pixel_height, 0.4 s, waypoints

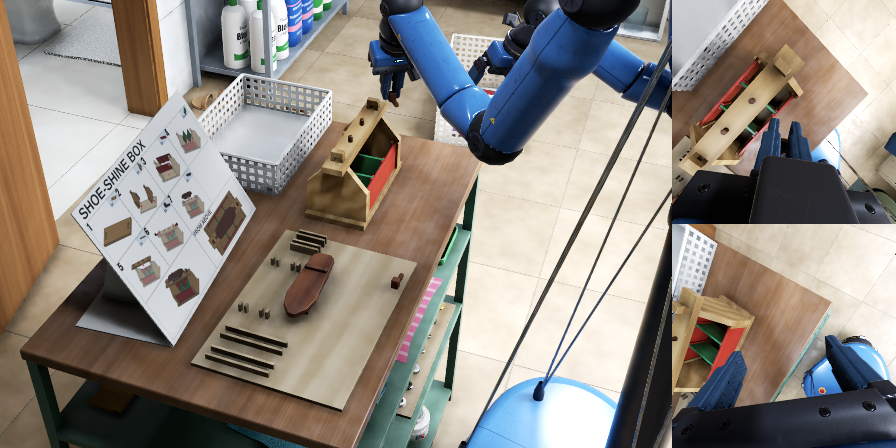R 320 951 1679, -37 91 20, 90 29 33, 94. L 115 914 1624, -4 96 29, 98 -3 21, 13. Base. Camera 1152, 0 61 79, 100 -1 0

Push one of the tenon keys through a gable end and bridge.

R485092201 L384062243511551500487 B500500500
